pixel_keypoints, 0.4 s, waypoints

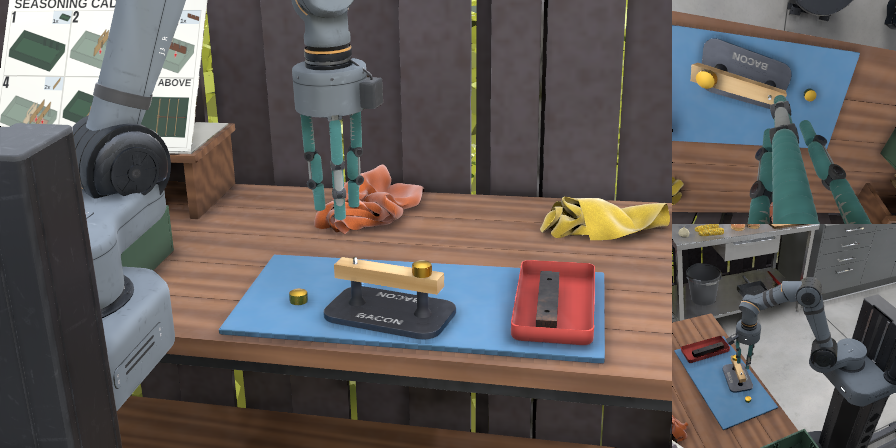R 2 -31 1400, 6 93 37, -81 26 -53, 41. Camera 674, -5 -93 -37

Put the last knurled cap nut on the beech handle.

R458397534467501541461525525
